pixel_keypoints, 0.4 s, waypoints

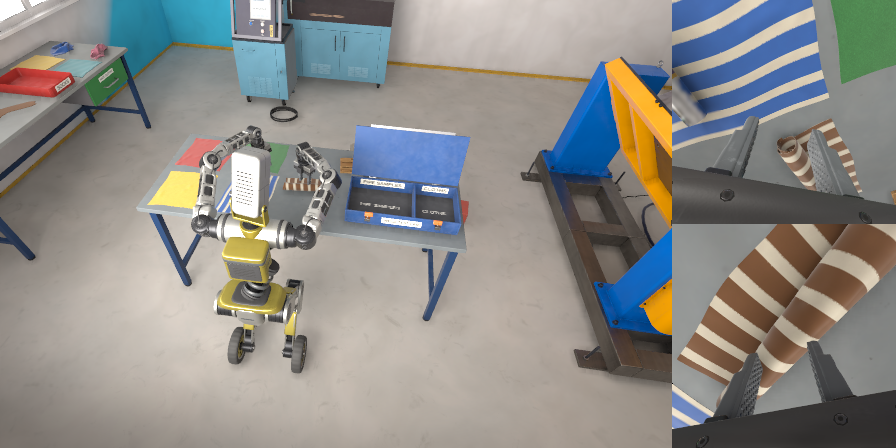R -169 -238 2025, -3 68 73, 79 46 -40, 46. L -381 -313 2005, 14 69 71, 68 -59 44, 50. Base. Camera 1386, 2 -68 -73

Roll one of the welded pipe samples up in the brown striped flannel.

R468412490464435490473442490 L423385500 B500500500
